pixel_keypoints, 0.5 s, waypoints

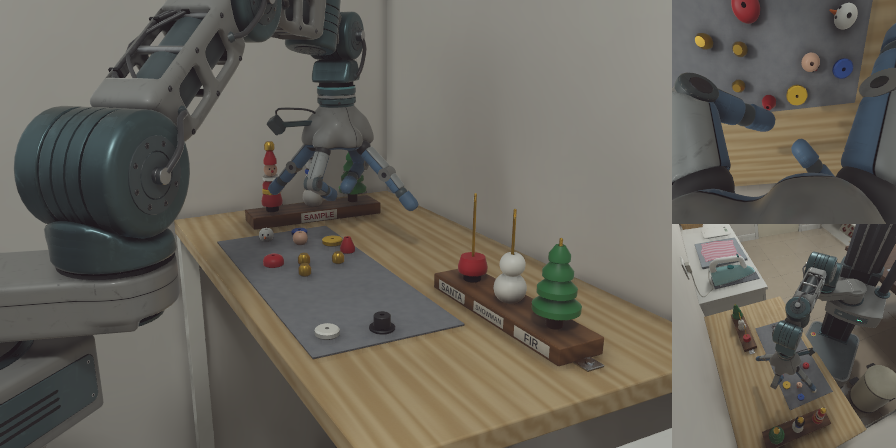R 5 -32 1093, 3 96 29, 49 -27 83, 32, tips 0 -25 128, 123 0 139, 0 25 128, -124 0 138. Camera 370, -2 -95 -30

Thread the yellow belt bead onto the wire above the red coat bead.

R492381523487494525502483521t500500500i500500500m500500500
